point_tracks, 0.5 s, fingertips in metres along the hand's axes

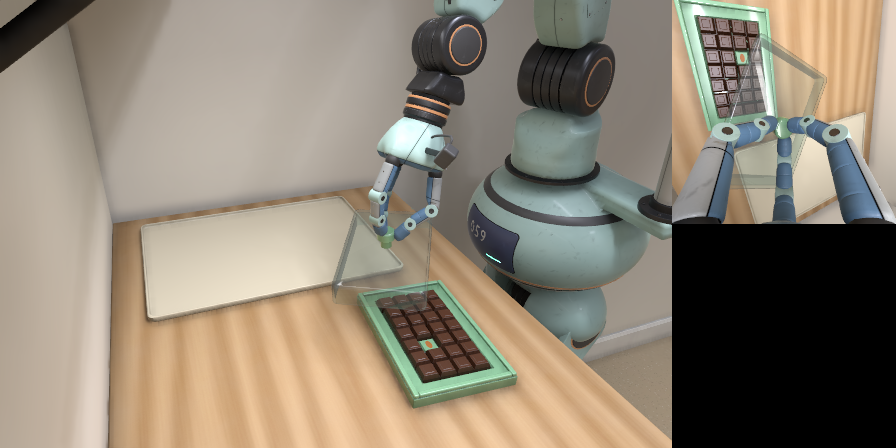R 72 3 701, -30 94 18, -93 -32 16, 16, tips 0 -17 146, 11 6 145, -14 9 147. Base. Camera 484, 2 -88 -48
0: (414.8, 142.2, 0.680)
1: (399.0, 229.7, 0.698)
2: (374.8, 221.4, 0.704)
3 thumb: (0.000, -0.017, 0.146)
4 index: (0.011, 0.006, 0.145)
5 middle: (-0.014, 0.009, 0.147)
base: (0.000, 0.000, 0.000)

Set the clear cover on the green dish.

0: (442.9, 169.9, 0.653)
1: (436.2, 261.1, 0.667)
2: (421.7, 259.7, 0.663)
3 thumb: (0.000, -0.004, 0.140)
4 index: (0.000, 0.001, 0.139)
5 middle: (0.001, -0.004, 0.137)
